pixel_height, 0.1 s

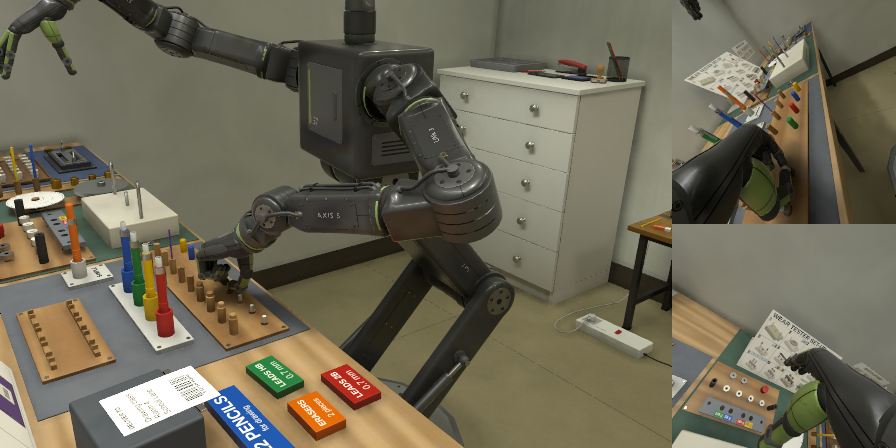R -579 150 1231, 0 100 0, -90 0 -44, 96, tips 15 -12 123, 21 106 124, 4 106 125, -13 107 122, -28 104 102. L -195 497 983, -13 99 8, 85 15 -50, 0, tips 17 -35 106, 19 -53 108, 7 -43 71, -10 -41 63, -22 -39 57. Base. Camera 505, 0 36 93, 100 0 0

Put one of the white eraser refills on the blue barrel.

R038070356 L219270042t500499499i500502499m500500500r500500500l501500499 B500500500
